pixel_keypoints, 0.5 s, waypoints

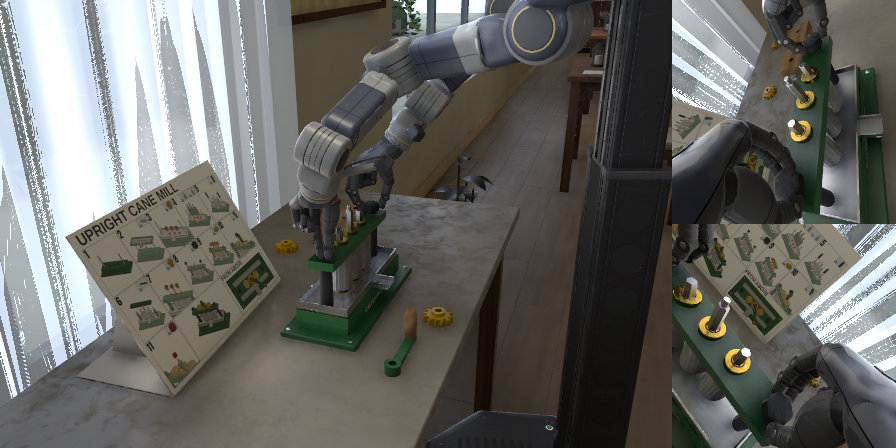R 73 -43 1304, 4 93 37, -100 2 4, 24, tips 12 26 124, 24 66 125, 7 65 125, -10 40 61, -21 40 55. L -19 41 1103, 3 93 37, 19 35 -92, 24, tips 17 -27 124, 24 -66 125, 6 -66 124, -9 -40 62, -21 -39 56. Base. Camera 622, -3 -93 -37

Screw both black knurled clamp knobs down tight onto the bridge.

R533385499546466502521469496t501496500i500506500m500505500r500500502l500500501 L484436500493541499482524503t500504500i499496500m500496500r500500502l500500501 B500500500
